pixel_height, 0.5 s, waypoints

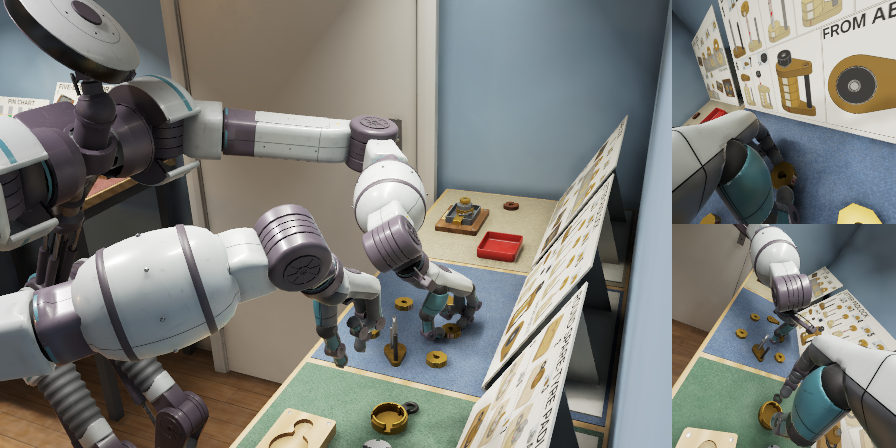R -5 571 837, 2 100 1, 67 -2 74, 11, tips 21 36 153, 23 80 155, 8 55 93. L 187 726 1104, 1 100 1, -84 2 -53, 18, tips 24 -31 134, 25 -85 136, 9 -54 93. Camera 726, -2 40 92, 100 5 0

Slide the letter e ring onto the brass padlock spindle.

R350347154500500500501t500500500i500500500m501500500 L448318030500515500484t501489496i502512496m500501492
